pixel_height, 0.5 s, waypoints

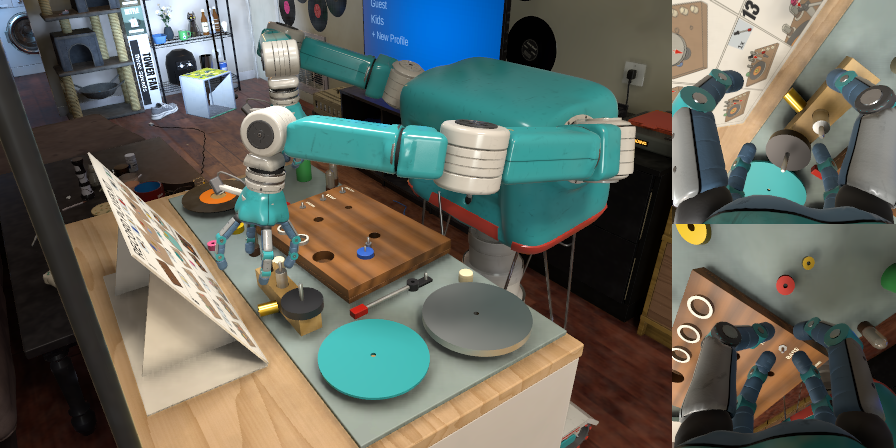R -124 451 1091, -1 100 0, 88 1 47, 28, tips 0 -21 123, 20 0 123, 0 21 123, -21 0 123. L -155 476 734, -20 97 -14, -33 7 94, 93, tips 0 55 124, 53 0 123, 0 -51 123, -52 0 123. Base. Camera 584, -3 49 87, 100 6 0

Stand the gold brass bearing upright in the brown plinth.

R290159133500501499501t500500500i500500500m500500500r500500500 L252263108496531490466t500486500i478500500m500522500r522500500 B500500500
